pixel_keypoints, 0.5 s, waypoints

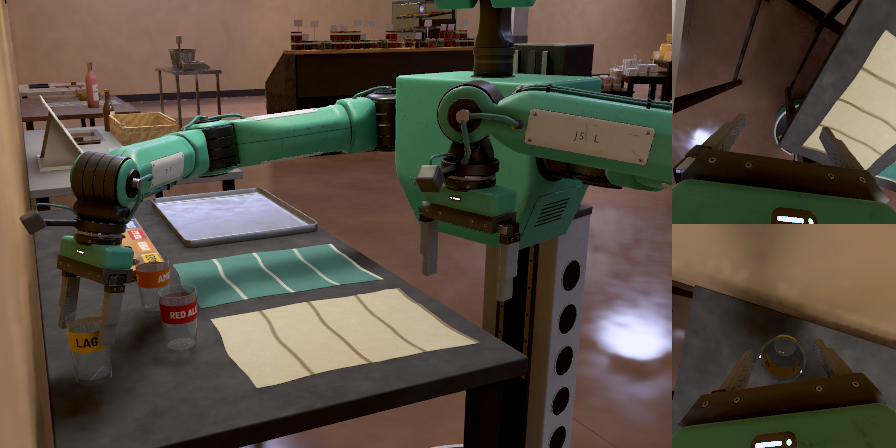R -348 144 963, -15 99 5, -79 -15 60, 87. L 164 67 877, 1 96 27, -64 -20 74, 110. Base. Camera 1330, -1 -96 -27

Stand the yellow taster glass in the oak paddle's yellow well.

R261543502273684502229655502 L631440500590559500669598500 B500500500
